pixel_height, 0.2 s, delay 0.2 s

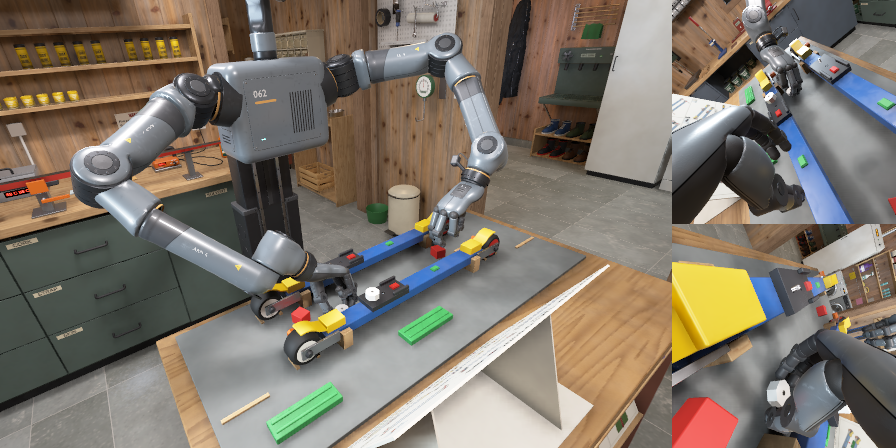R -24 545 652, 32 90 -28, 65 0 76, 35, tips 17 19 124, 26 71 125, 6 71 125, -13 41 66. L 245 438 769, 0 100 0, 82 0 58, 44, tips 17 -17 124, 26 -77 124, 6 -77 124, -13 -40 66. Base. Camera 576, -3 45 89, 100 6 0

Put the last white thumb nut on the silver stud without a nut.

R339306032500500500476t500510498i499491498m500490498r500500500 L446235138500500500501t500500500i500499500m500501500r500500500 B500500500
